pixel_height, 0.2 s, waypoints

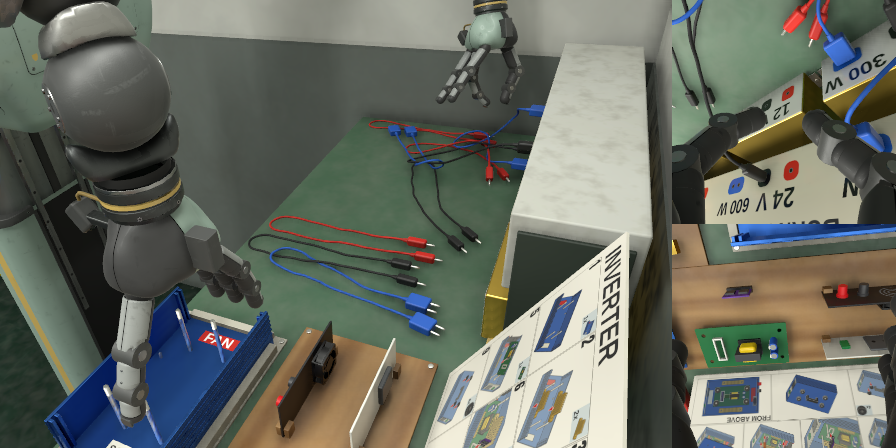R -158 352 338, 0 100 0, 42 0 91, 126, tips 0 -75 145, 23 74 147, 0 74 147, -23 74 147. L 269 395 958, 5 94 -35, 94 7 32, 23, tips 0 22 145, 23 -100 131, 0 -19 146, -23 -102 129. Base. Camera 567, -4 57 82, 100 7 0

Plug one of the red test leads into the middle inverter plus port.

L490110137500509500501t500500500i500497497m500499500r500500500 B500500500
